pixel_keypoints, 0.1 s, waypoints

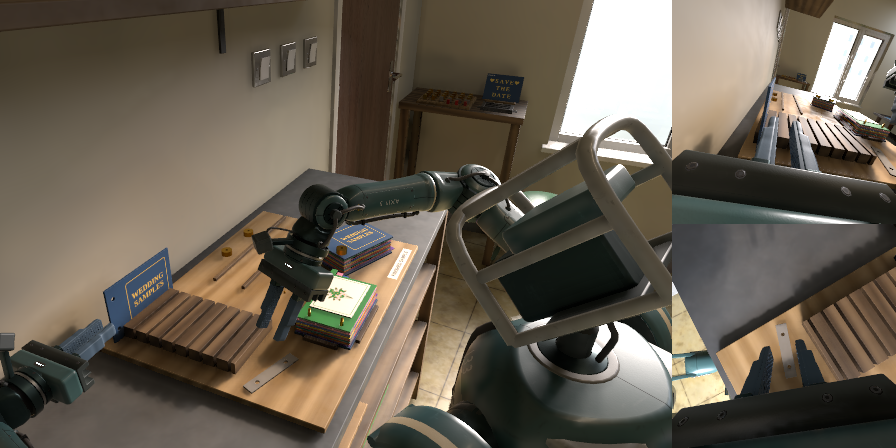R -101 164 786, -39 91 12, -75 -39 53, 30. L -381 172 798, 38 -46 80, 92 20 -33, 16. Base. Camera 625, 4 -88 -47

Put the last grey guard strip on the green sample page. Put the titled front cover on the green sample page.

R461575523448687524428666525 L197725524270654521252645521 B500501500
